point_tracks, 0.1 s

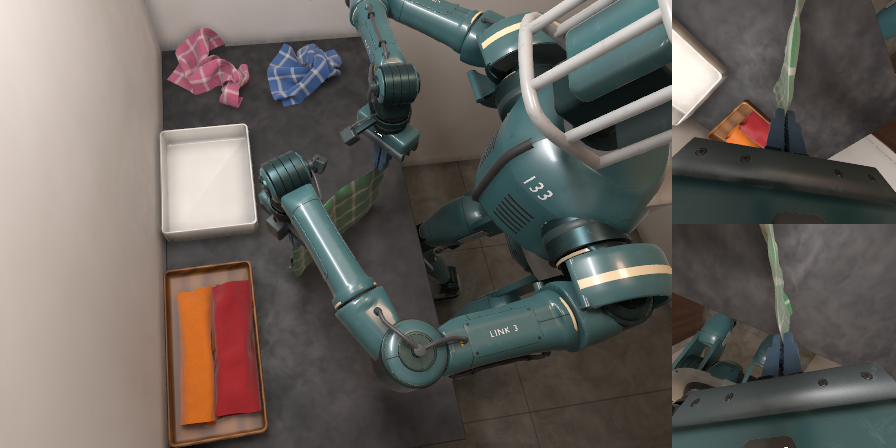R 88 -120 1012, -4 49 87, -72 -62 32, 3. L -70 25 937, 1 44 90, 71 62 -32, 3. Camera 1063, 6 -42 -91
0: (388.2, 120.3, 0.908)
1: (384.5, 164.7, 1.008)
2: (375.9, 158.0, 1.016)
10: (290.0, 205.1, 0.829)
11: (300.2, 240.6, 0.933)
12: (291.6, 232.7, 0.940)

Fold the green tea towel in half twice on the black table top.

0: (382.6, 115.2, 0.911)
1: (381.1, 159.6, 1.012)
2: (372.7, 154.5, 1.017)
10: (295.8, 210.0, 0.826)
11: (307.1, 244.3, 0.931)
12: (298.5, 238.2, 0.937)
